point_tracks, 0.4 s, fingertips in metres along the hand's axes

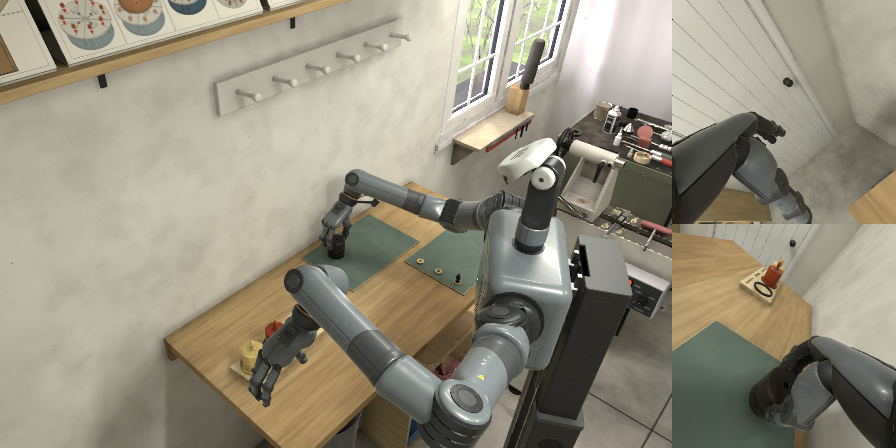R 2 57 1957, -2 80 60, -75 38 -54, 51, tips 17 13 123, 27 80 125, 6 80 124, -14 43 56. L -113 302 1160, -2 80 61, 74 -40 54, 96, tips 17 13 122, 29 -106 123, 6 -107 125, -18 -107 121. Camera 2169, 2 -80 -60
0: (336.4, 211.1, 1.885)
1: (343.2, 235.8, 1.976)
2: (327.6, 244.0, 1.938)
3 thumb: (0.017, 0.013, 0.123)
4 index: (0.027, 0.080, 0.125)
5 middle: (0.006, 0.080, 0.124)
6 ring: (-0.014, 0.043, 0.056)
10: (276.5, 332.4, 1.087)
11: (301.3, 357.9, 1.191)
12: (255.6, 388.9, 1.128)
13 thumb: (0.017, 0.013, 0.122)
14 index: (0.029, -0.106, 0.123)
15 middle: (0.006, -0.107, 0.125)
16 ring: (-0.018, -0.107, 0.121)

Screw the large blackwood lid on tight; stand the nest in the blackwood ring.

0: (336.3, 213.1, 1.888)
1: (342.3, 238.8, 1.974)
2: (328.8, 244.5, 1.948)
3 thumb: (0.021, 0.052, 0.113)
4 index: (0.025, 0.060, 0.121)
5 middle: (0.006, 0.060, 0.119)
6 ring: (-0.013, 0.042, 0.056)
10: (276.6, 332.7, 1.087)
11: (301.4, 358.1, 1.191)
12: (255.6, 389.2, 1.128)
